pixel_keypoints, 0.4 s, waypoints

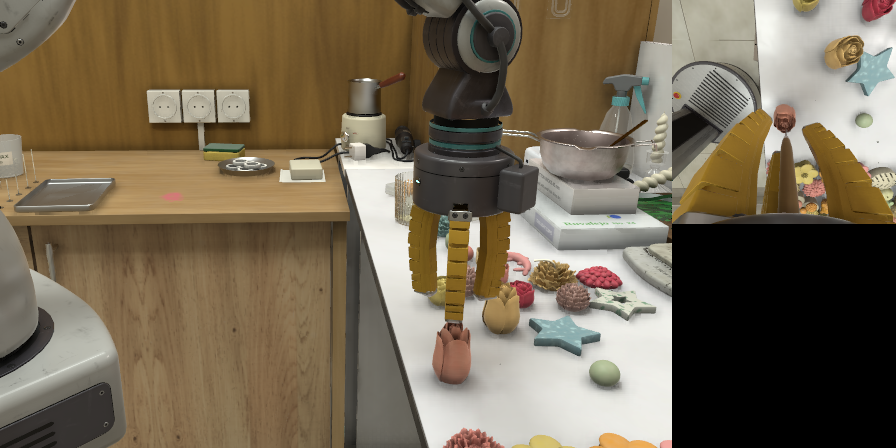R 114 71 618, 1 94 33, 95 -11 30, 45. Camera 360, 1 -94 -33

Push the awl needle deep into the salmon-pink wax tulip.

R624441503588625504643612502
